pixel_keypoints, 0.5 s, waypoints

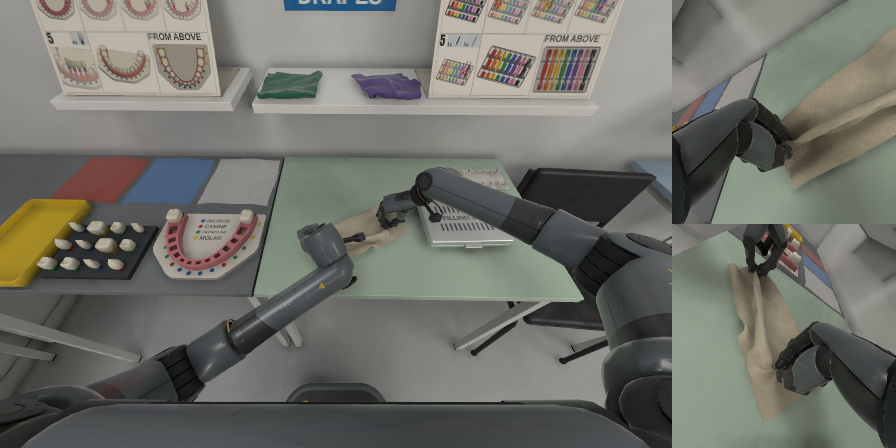R 169 2 781, 0 61 79, -95 -23 19, 0, tips 17 43 121, 24 56 124, 6 55 123, -14 43 57. L -52 78 713, 2 61 79, 45 70 -55, 0, tips 17 -42 121, 24 -58 124, 6 -57 123, -14 -43 57. Base. Head 0 52. Camera 1420, 0 -61 -79

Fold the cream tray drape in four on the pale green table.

R557457506554497505548495505t501510496i499493498m500496498r500500500 L476498508t501490496i499507497m500505497r500501501 B500500500
